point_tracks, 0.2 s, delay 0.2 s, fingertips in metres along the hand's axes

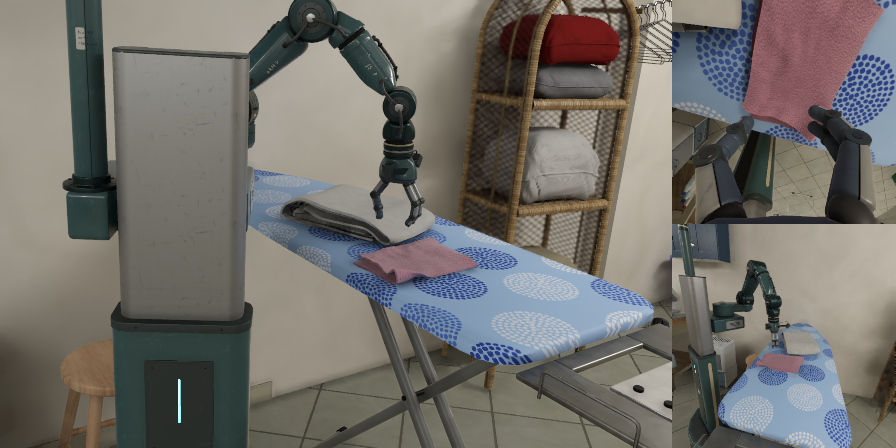R 123 -16 1388, 0 95 32, 85 17 -50, 55, tips 0 -39 122, 10 31 123, -10 31 123. Camera 1385, 6 -96 -29
0: (397.2, 157.6, 1.349)
1: (379.1, 212.2, 1.407)
2: (412.1, 218.4, 1.369)
3 thumb: (0.000, -0.039, 0.122)
4 index: (0.010, 0.031, 0.123)
5 middle: (-0.010, 0.031, 0.123)

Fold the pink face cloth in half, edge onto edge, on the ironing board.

0: (390.6, 172.6, 1.340)
1: (373.7, 229.0, 1.387)
2: (403.2, 233.6, 1.359)
3 thumb: (0.000, -0.032, 0.122)
4 index: (0.010, 0.029, 0.123)
5 middle: (-0.010, 0.029, 0.123)
